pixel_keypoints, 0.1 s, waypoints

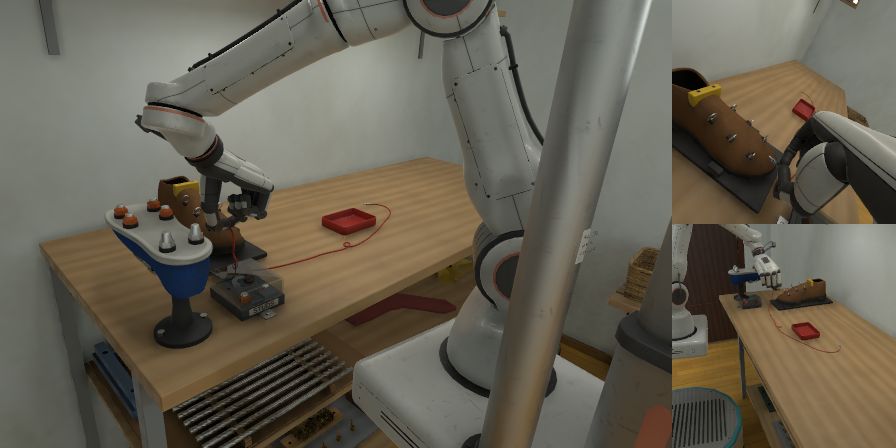R -211 10 909, -15 87 46, 62 -28 73, 0, tips 24 57 155, 26 75 157, 9 62 96, -14 59 85, -30 57 77. Base. Camera 445, 4 -93 -37

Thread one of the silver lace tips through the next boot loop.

R392436515385518515393514515t501504498i501497498m500501497r499501497l500501498 B500501500
